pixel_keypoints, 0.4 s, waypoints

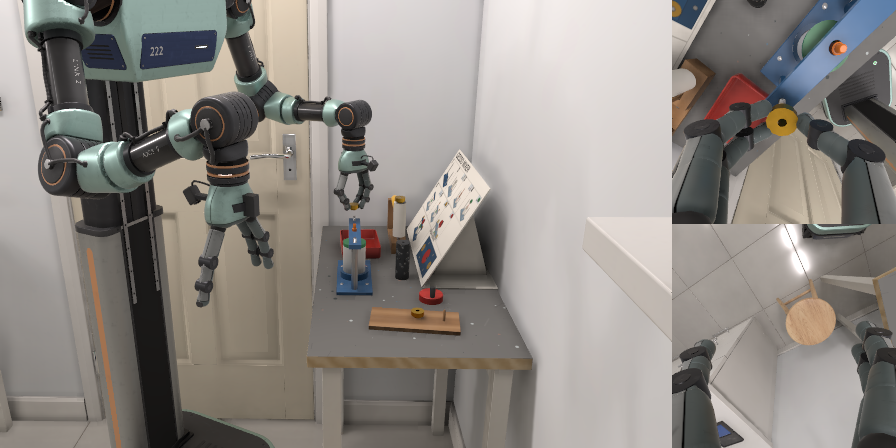R -151 78 901, 0 94 34, 45 -30 84, 126, tips 0 -75 146, 12 74 147, -12 74 147. L 45 -55 1597, 0 94 34, -78 22 -59, 21, tips 0 19 145, 12 -19 147, -12 -18 146. Base. Camera 672, 0 -94 -34

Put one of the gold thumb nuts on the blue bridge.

R394462500 L517411502513478505521475499t500492498i500508498m500505498 B500500500
